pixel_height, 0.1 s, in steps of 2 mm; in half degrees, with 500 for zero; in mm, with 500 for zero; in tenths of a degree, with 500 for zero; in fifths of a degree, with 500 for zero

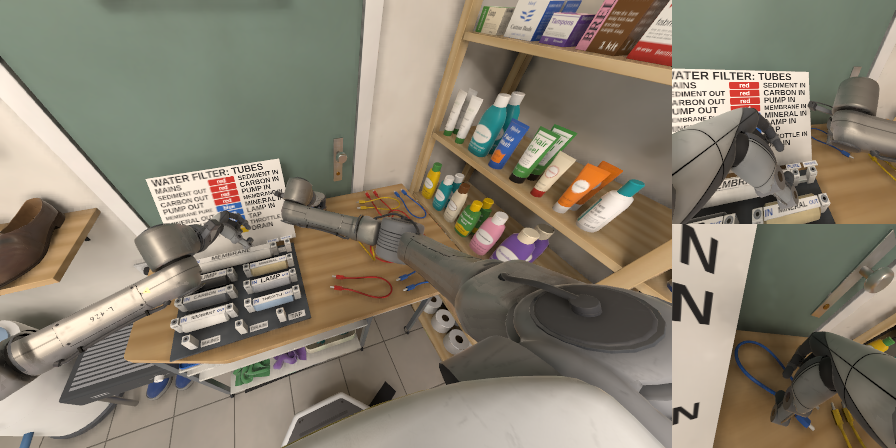R -87 638 657, 0 100 -1, 41 1 91, 10, tips 17 32 122, 18 70 123, 7 47 80, -11 44 71. L -249 495 431, 56 78 26, 38 4 -92, 20, tips 16 -25 122, 17 -76 123, 7 -47 80, -11 -44 71. Base. Head -21 46. Camera 1531, 0 72 69, 100 0 0

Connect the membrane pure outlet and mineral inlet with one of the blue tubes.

R314219434500500500499t500500500i500500500m500500500r500500500 L250233518500500500499t500499501i499500500m500500500r500501500
